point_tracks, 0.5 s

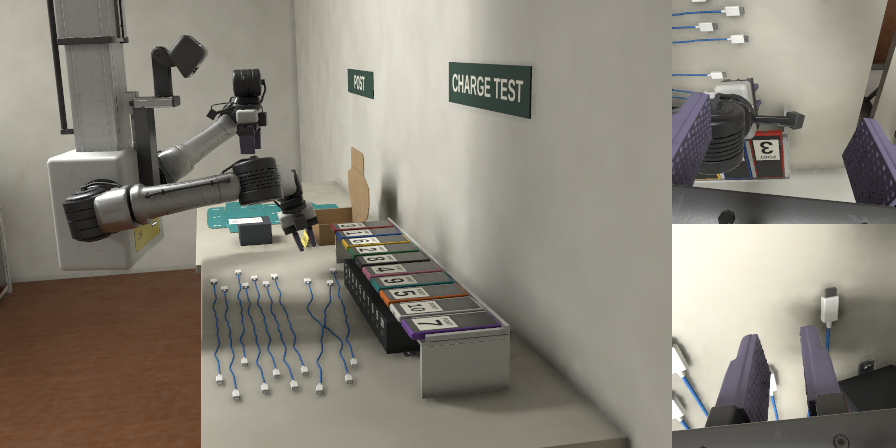R -82 53 2102, 29 90 33, 93 -34 13, 25. L -232 -210 2097, 3 97 23, 5 -23 97, 94. Base. Camera 613, -3 -97 -23
0: (291.7, 202.5, 2.062)
1: (297.4, 245.1, 2.099)
2: (312.8, 239.4, 2.105)
10: (247.3, 101.8, 2.069)
11: (253.2, 143.4, 2.152)
12: (246.4, 148.9, 2.041)
base: (0.000, 0.000, 0.000)

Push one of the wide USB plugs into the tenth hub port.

0: (279.7, 215.4, 2.071)
1: (300.7, 253.0, 2.106)
2: (313.5, 242.7, 2.105)
10: (247.3, 101.7, 2.069)
11: (253.2, 143.4, 2.152)
12: (246.4, 148.9, 2.041)
